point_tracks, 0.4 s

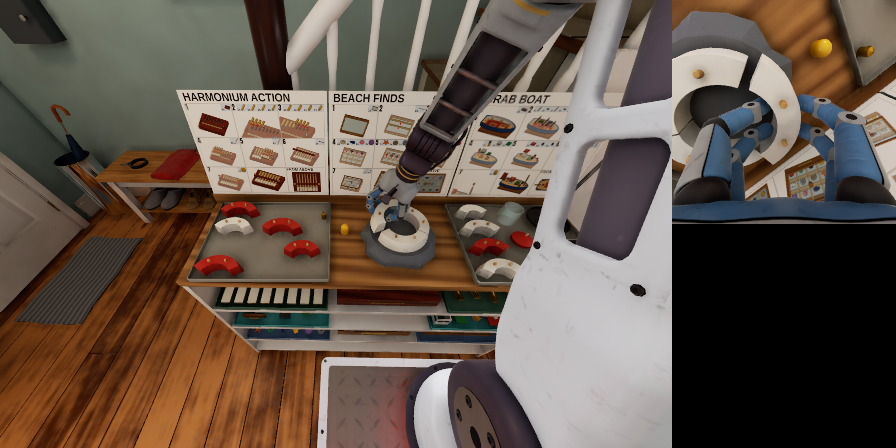R 133 -38 654, -22 52 83, -78 -60 17, 25, tips 18 -20 146, 18 21 146, -18 20 146, -18 -21 146. Base. Camera 552, 0 -66 -76
0: (400.1, 181.8, 0.555)
1: (387.6, 214.3, 0.650)
2: (374.9, 205.2, 0.658)
3: (0.018, -0.020, 0.146)
4: (0.018, 0.021, 0.146)
5: (-0.018, 0.020, 0.146)
6: (-0.018, -0.021, 0.146)
base: (0.000, 0.000, 0.000)

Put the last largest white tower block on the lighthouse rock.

0: (402.1, 183.2, 0.558)
1: (387.5, 213.9, 0.654)
2: (378.9, 207.9, 0.659)
3: (0.018, 0.010, 0.130)
4: (0.018, -0.021, 0.122)
5: (-0.018, -0.021, 0.122)
6: (-0.018, 0.020, 0.122)
